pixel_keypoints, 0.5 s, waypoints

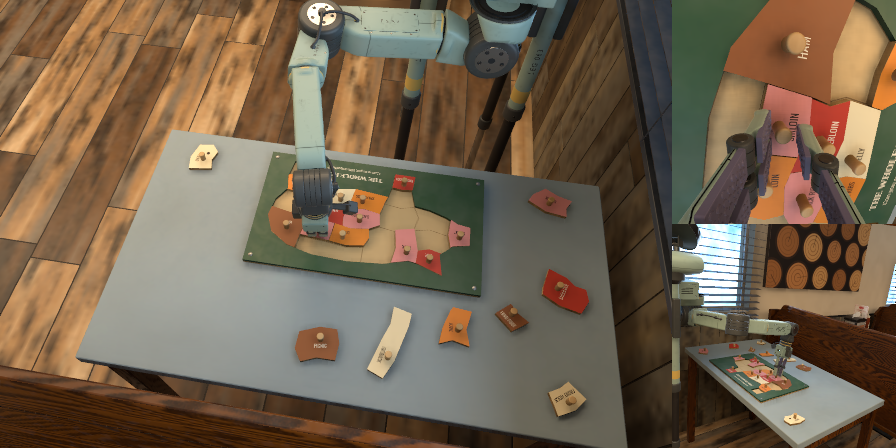R -41 2 1191, 0 27 96, 0 -96 27, 21. Base. Camera 1069, 0 -51 -86

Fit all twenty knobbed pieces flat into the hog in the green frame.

R487485461488525463488494465 B500500500
